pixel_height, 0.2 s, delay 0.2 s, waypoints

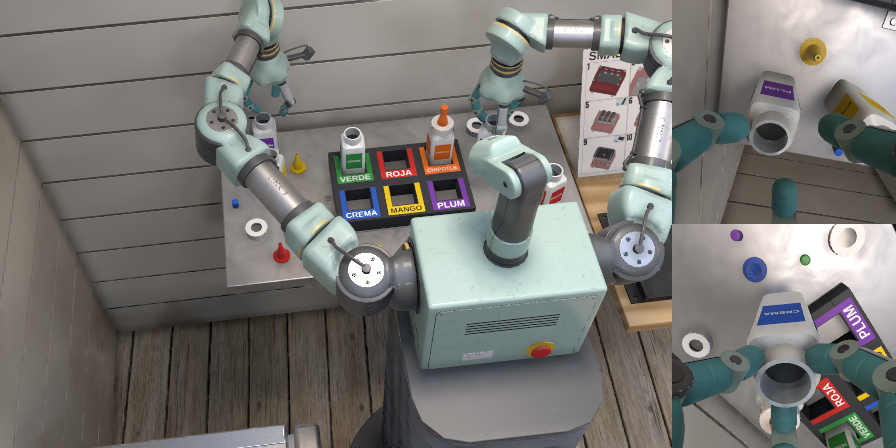R 300 1271 1162, 0 100 1, -87 1 -50, 31, tips 0 -22 146, 21 12 146, -21 12 146. L -165 1302 1250, 0 100 0, 75 0 -66, 50, tips 0 33 146, 29 -17 147, -29 -16 146. Base. Camera 1497, -2 81 58, 100 2 0

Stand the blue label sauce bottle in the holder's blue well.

R442139226499475500485t500515494i481489491m519489490 L260106177500512500501t500500500i501500500m500500500 B500500500
